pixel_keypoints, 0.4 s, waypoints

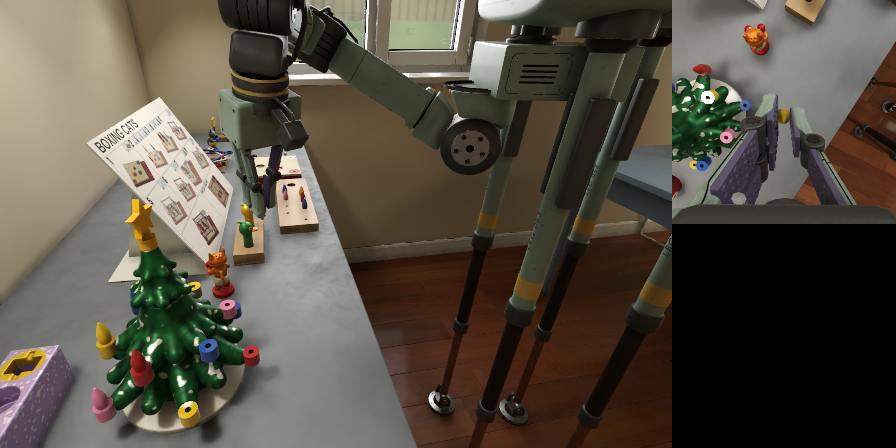R -105 -38 507, -12 78 62, 78 -31 54, 11. Base. Camera 422, 1 -88 -48

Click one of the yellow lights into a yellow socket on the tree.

R376427164377575222396566217
